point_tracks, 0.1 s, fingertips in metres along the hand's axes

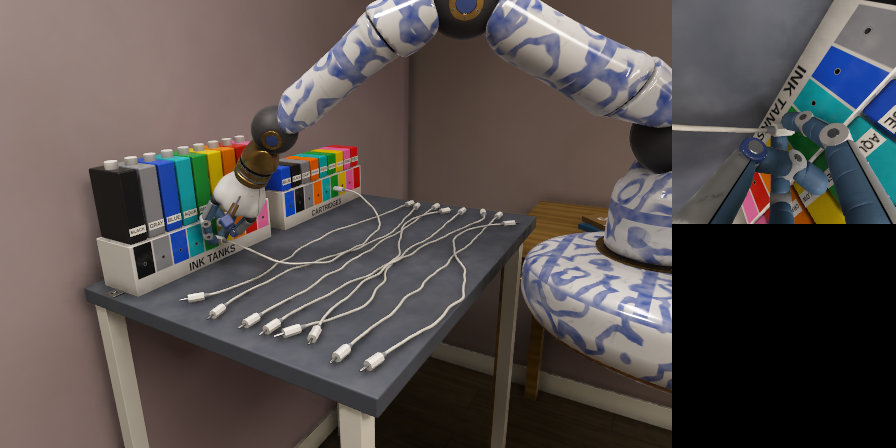R -215 23 908, -48 67 56, -69 -69 24, 19, tips 0 28 100, 11 -1 147, -12 1 147. Base. Camera 352, -4 -95 -31
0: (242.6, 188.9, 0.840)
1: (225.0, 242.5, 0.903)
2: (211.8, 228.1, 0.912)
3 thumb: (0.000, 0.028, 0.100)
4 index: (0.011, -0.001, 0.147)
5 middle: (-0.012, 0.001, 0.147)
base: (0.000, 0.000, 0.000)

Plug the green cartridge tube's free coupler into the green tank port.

0: (242.0, 188.9, 0.842)
1: (226.0, 244.2, 0.904)
2: (209.5, 226.2, 0.915)
3 thumb: (0.000, 0.028, 0.102)
4 index: (0.018, 0.003, 0.147)
5 middle: (-0.019, 0.005, 0.147)
